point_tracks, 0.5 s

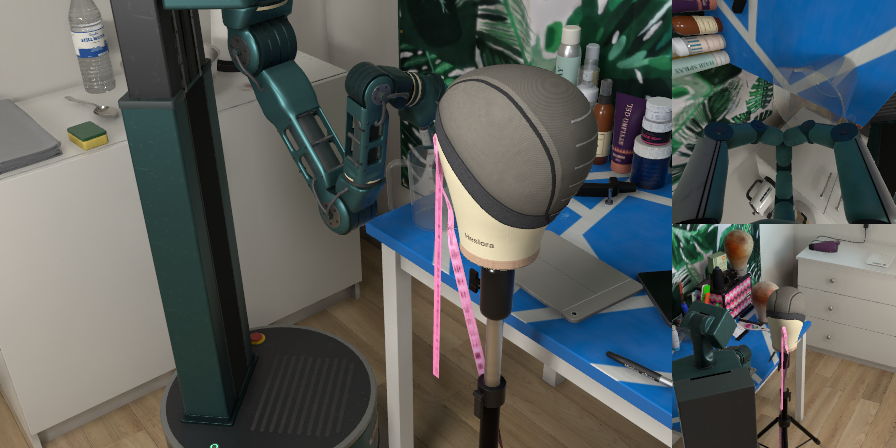R 189 -181 1507, 31 35 88, -87 48 11, 2, tips 0 -10 135, 7 4 136, -9 5 136. Camera 833, -6 -86 -51
0: (420.7, 96.8, 1.401)
1: (439.3, 125.1, 1.506)
2: (429.0, 130.8, 1.508)
3: (0.000, -0.010, 0.135)
4: (0.007, 0.004, 0.136)
5: (-0.009, 0.005, 0.136)

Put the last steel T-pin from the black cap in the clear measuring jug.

0: (422.6, 95.7, 1.412)
1: (439.4, 125.2, 1.517)
2: (430.3, 130.5, 1.518)
3: (0.000, -0.009, 0.134)
4: (0.005, 0.002, 0.134)
5: (-0.006, 0.004, 0.134)
